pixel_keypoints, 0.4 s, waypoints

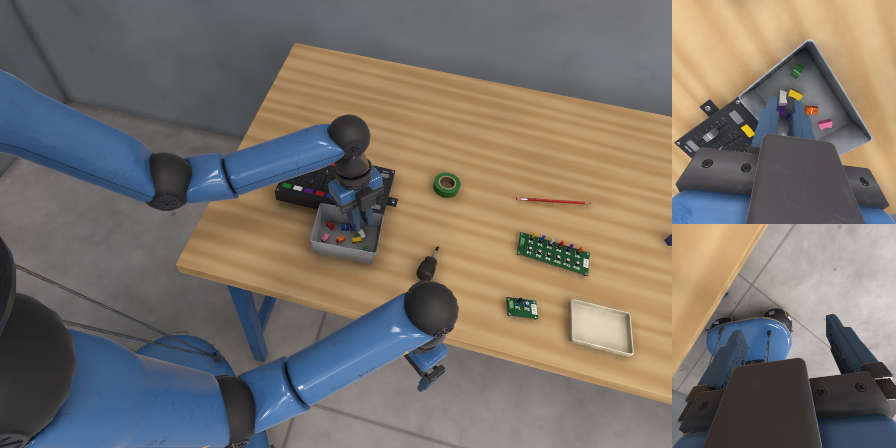R 125 242 828, -3 56 83, 59 68 -44, 94. L 52 -7 967, 13 64 75, -86 45 -23, 17. Camera 1660, 3 -56 -83

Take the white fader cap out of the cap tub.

R580664500 L519451530517516528531504527
